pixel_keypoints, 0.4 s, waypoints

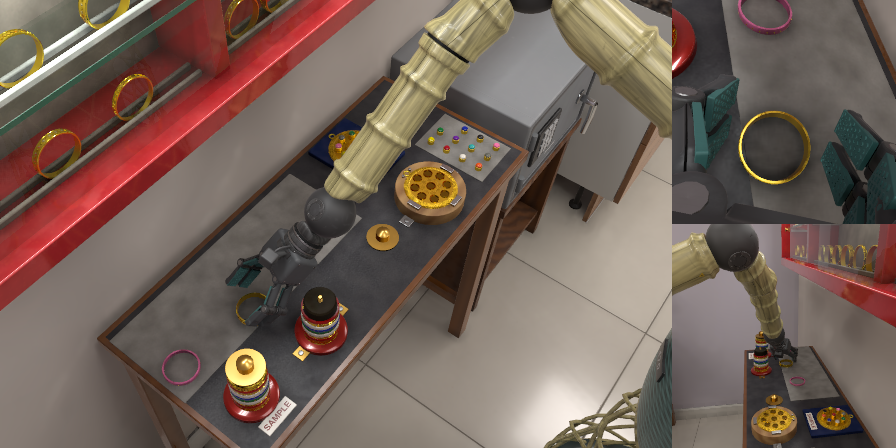R -154 136 1329, -63 67 39, -45 -72 52, 80. Base. Camera 1193, 0 -60 -80

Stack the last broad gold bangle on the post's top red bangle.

R454553510424651510404586510 B500500500
